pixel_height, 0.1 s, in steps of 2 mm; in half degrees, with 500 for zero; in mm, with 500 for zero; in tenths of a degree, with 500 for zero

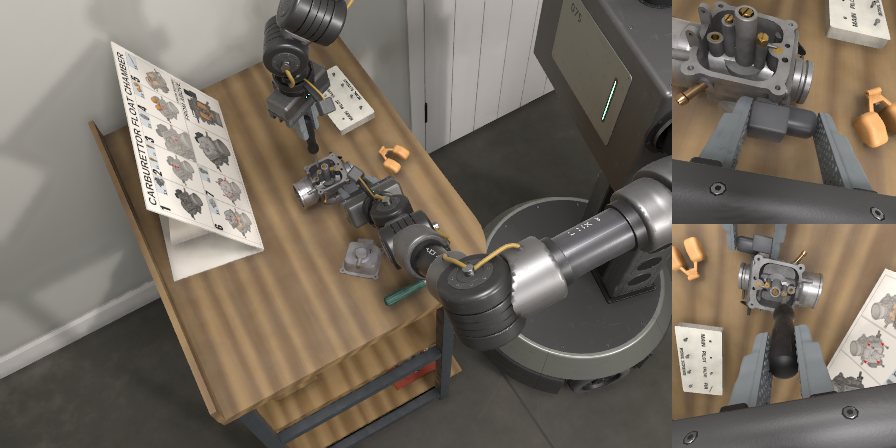R -171 979 763, 0 100 0, -62 0 -79, 19. L -99 1156 740, -38 57 73, 89 0 46, 50. Base. Camera 1989, -10 86 49, 99 12 0

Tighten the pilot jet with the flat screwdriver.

R306126506500455500481 L355187416500500500490 B500500500
